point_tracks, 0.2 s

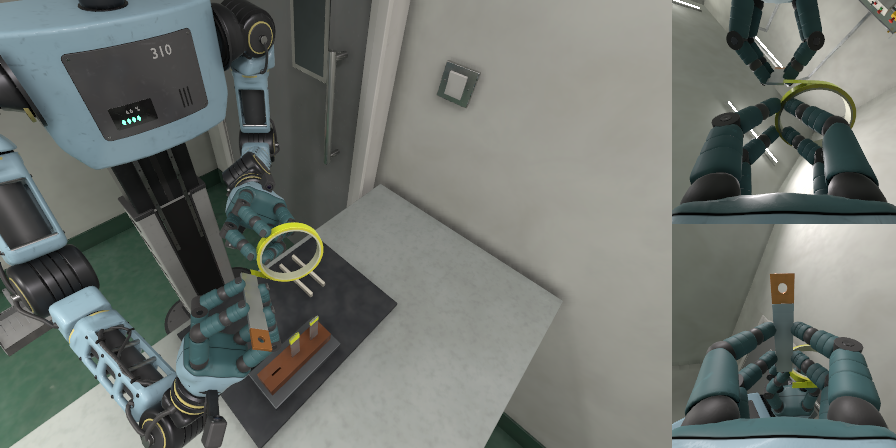R -96 88 365, 53 -79 -31, 77 30 55, 14, tips 19 -15 129, 19 15 129, -19 15 130, -19 -15 130. L -89 25 412, 32 51 -80, 79 32 52, 0, tips 19 7 130, 19 -10 130, -19 -12 132, -19 5 130. Base. Camera 730, 6 -66 -75
0: (206.7, 370.0, 0.402)
1: (236.1, 298.2, 0.355)
2: (263.5, 303.3, 0.374)
3: (0.019, -0.015, 0.129)
4: (0.019, 0.015, 0.129)
5: (-0.019, 0.015, 0.130)
6: (-0.019, -0.015, 0.130)
10: (253.5, 200.0, 0.508)
11: (272.1, 244.7, 0.417)
12: (257.6, 240.0, 0.406)
13: (0.019, 0.007, 0.130)
14: (0.019, -0.010, 0.130)
15: (-0.019, -0.012, 0.132)
16: (-0.019, 0.005, 0.130)
base: (0.000, 0.000, 0.000)

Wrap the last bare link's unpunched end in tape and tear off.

0: (206.6, 369.9, 0.402)
1: (241.8, 299.2, 0.359)
2: (258.1, 302.2, 0.370)
3: (0.019, 0.003, 0.122)
4: (0.019, -0.014, 0.113)
5: (-0.019, -0.014, 0.114)
6: (-0.019, 0.014, 0.114)
10: (253.9, 201.2, 0.506)
11: (272.6, 246.1, 0.415)
12: (258.5, 241.4, 0.404)
13: (0.020, -0.012, 0.120)
14: (0.017, 0.023, 0.105)
15: (-0.021, 0.019, 0.113)
16: (-0.021, -0.024, 0.109)
